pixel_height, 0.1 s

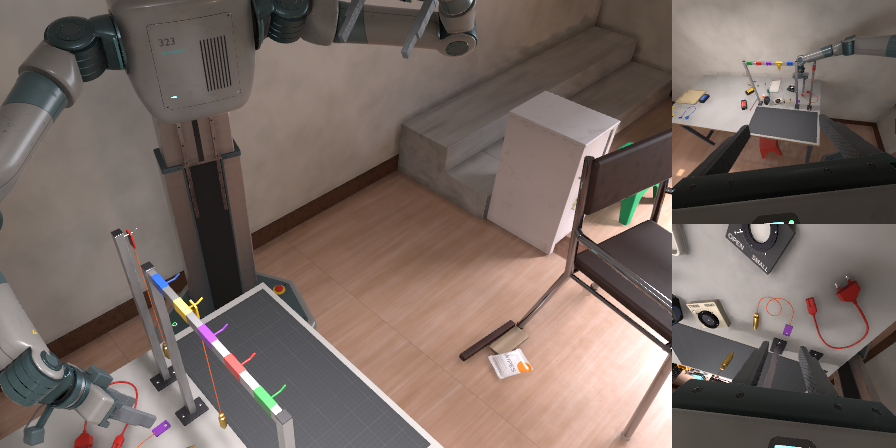R -384 989 598, 35 89 30, -77 10 63, 56. L 74 460 1080, -42 61 -67, -85 -1 52, 128. Base. Camera 1089, 0 65 76, 100 0 0

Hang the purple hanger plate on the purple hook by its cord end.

R147420055511510504500 L374041628 B500500500
